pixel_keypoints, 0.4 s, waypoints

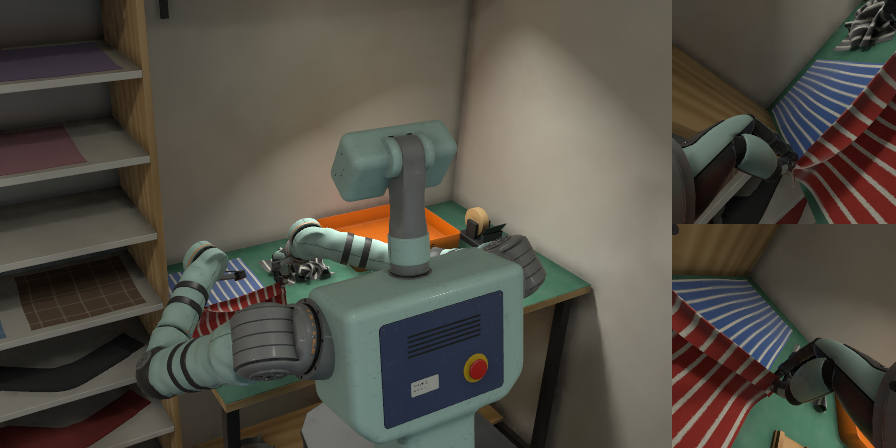R -130 141 1823, -7 86 50, -48 -47 74, 0, tips 13 35 103, 17 46 105, 3 44 105. L -314 184 1730, -6 86 50, 48 47 -74, 0, tips 10 -36 102, 18 -38 104, 7 -45 106. Base. Camera 1013, 2 -90 -44

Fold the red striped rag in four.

R450532494452601492448594492t501509497i499492497m500497499 L363562493368633490365627491t506479490i497515492m497512494 B500500500
